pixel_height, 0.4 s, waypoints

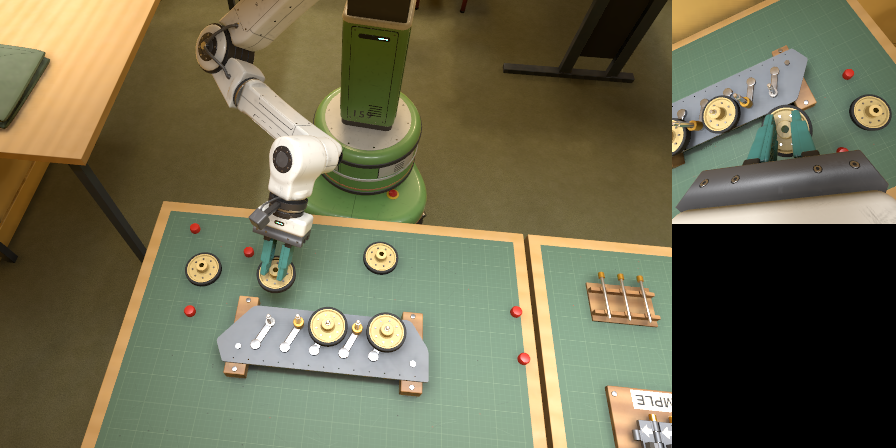R -105 837 396, -21 79 -57, -94 0 35, 23. Base. Camera 949, 1 86 51, 100 -1 0

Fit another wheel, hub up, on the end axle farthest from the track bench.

R265300130499496500477 B500500500
